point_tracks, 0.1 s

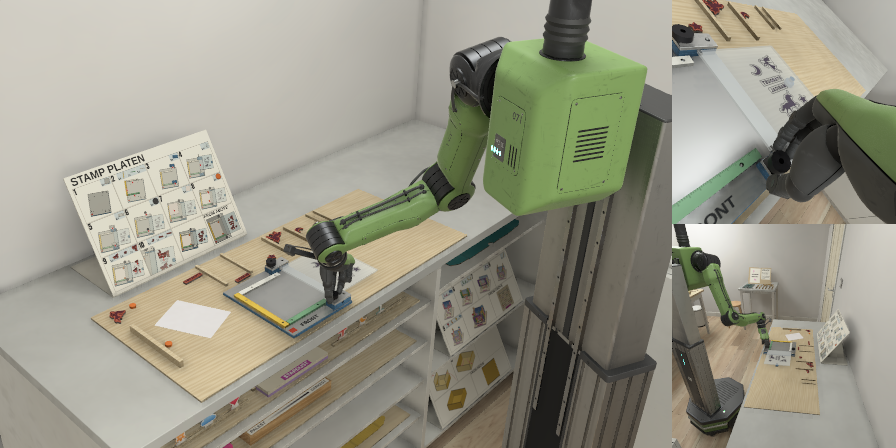R -7 158 1791, -2 88 48, 30 -45 84, 27, tips 15 25 124, 24 68 126, 6 67 125, -10 43 56. Base. Camera 1067, 2 -87 -49
0: (332.9, 246.7, 1.733)
1: (328.9, 297.2, 1.771)
2: (335.2, 286.4, 1.811)
3: (0.015, 0.025, 0.124)
4: (0.024, 0.068, 0.126)
5: (0.006, 0.067, 0.125)
6: (-0.010, 0.043, 0.056)
base: (0.000, 0.000, 0.000)

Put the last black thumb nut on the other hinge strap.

0: (328.3, 245.5, 1.740)
1: (333.7, 297.2, 1.770)
2: (331.0, 286.5, 1.814)
3: (0.015, 0.024, 0.124)
6: (-0.010, 0.042, 0.056)
